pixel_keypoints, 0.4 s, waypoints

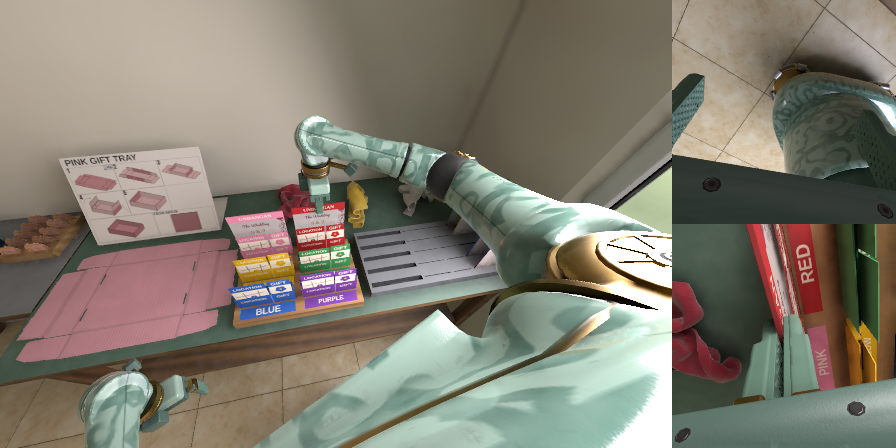R -48 -45 632, 0 67 74, 18 73 -66, 3. L -383 441 543, 0 67 74, 85 -39 35, 110. Base. Head -32 48. Camera 1435, 0 -67 -74

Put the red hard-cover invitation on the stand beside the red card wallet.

R480423503482474499483479507 L312764500 B500500500
